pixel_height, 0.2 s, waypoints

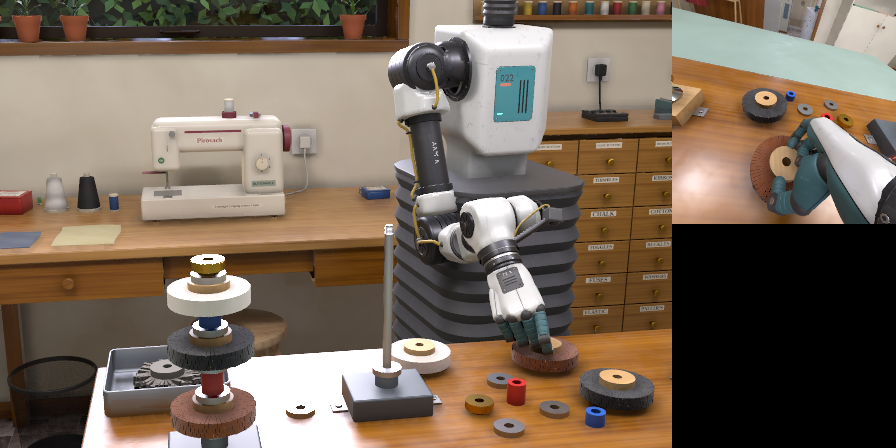R 325 525 1253, 40 91 -3, -8 0 -100, 26, tips 17 19 107, 16 76 107, 6 44 67, -10 40 60, -21 40 53. Base. Camera 551, 0 25 97, 100 0 0

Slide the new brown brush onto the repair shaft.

R547332051500500500485t500515495i502484495m500500499r500501498l500500499 B500500500
